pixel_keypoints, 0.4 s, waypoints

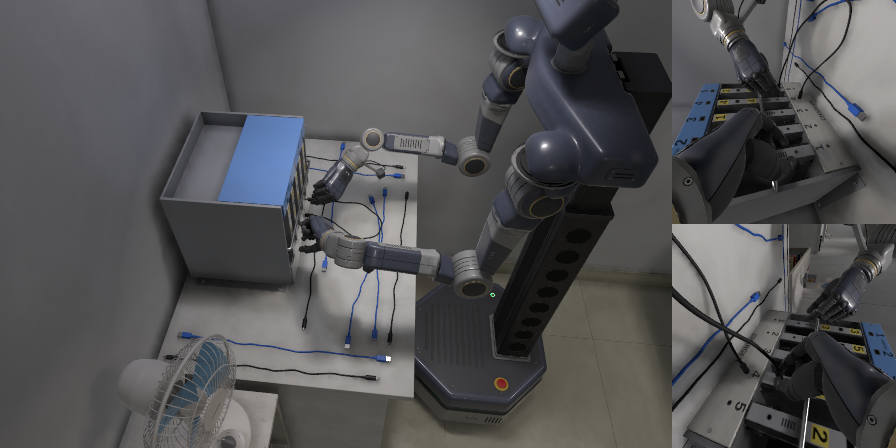R -62 -76 1513, -77 34 54, -12 75 -65, 0, tips 15 36 124, 16 58 126, 7 45 64, -10 43 58, -22 41 52. L -85 51 1377, -70 34 63, -15 79 -59, 9, tips 15 -30 124, 15 -64 126, 7 -44 74, -10 -40 66, -21 -39 60. Base. Camera 1234, -2 -64 -77

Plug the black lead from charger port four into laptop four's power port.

R508437500477457498476462502t501509497i502491497m500500500r500500500l500500500 L499504500467535498469518502i500500500m500500500r500500500l500500500 B500500500
